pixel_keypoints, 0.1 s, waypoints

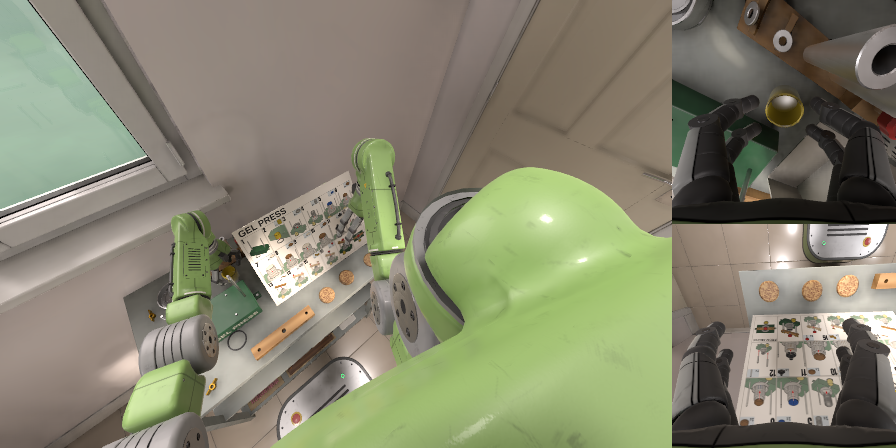R 80 5 725, 0 59 80, -79 49 -36, 126, tips 18 -74 147, 18 74 147, -18 74 147, -18 -74 147. L -374 158 820, 0 59 81, 36 -75 55, 56, tips 18 36 147, 18 -36 147, -18 -36 147, -18 36 147. Base. Camera 814, 0 -59 -81

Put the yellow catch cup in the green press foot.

R529461499542484499507519499 L378544517399554518385585512t500501500i500500500m500500500r500500500 B500500500
